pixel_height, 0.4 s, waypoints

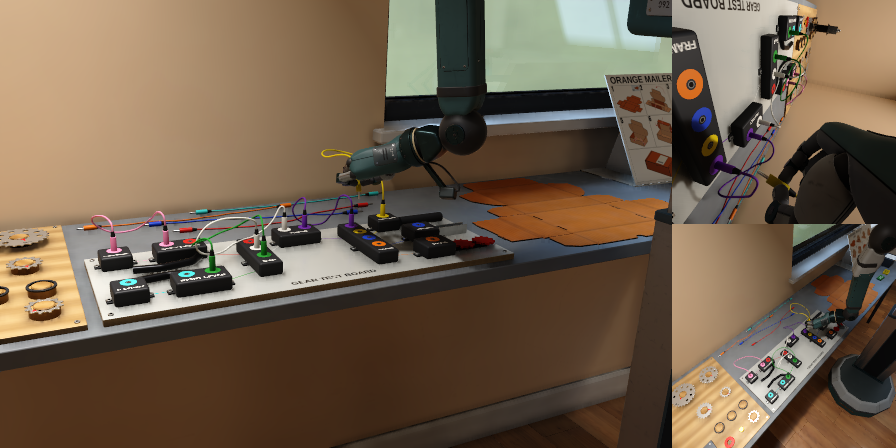R 41 307 1201, -28 54 79, -95 -5 -30, 0, tips 18 36 106, 19 54 108, 6 45 62. Base. Camera 426, 1 31 95, 100 -2 0

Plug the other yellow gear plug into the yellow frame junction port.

R356209072506495499500t501506497i501494496m500500501 B500500500
